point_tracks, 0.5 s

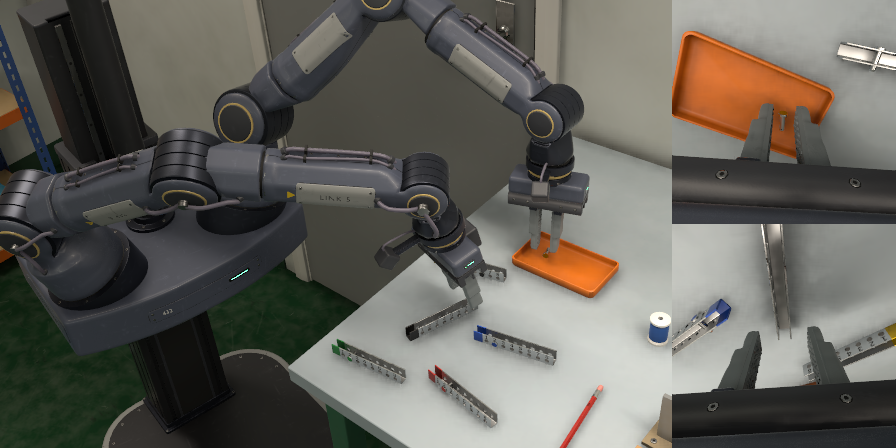R 191 97 1315, 34 66 67, -47 -50 73, 40. L 326 27 1381, 8 83 55, -90 -18 39, 18. Camera 945, -12 -78 -61
0: (442.9, 235.7, 1.235)
1: (475.3, 299.8, 1.293)
2: (452.0, 277.2, 1.337)
10: (548.2, 174.5, 1.315)
11: (531.9, 238.2, 1.389)
12: (556.4, 242.8, 1.374)

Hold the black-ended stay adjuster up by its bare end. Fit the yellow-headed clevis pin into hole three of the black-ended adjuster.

0: (445.2, 241.1, 1.242)
1: (474.8, 301.9, 1.306)
2: (456.8, 284.6, 1.340)
10: (547.7, 179.9, 1.321)
11: (531.6, 243.0, 1.395)
12: (555.9, 247.6, 1.380)
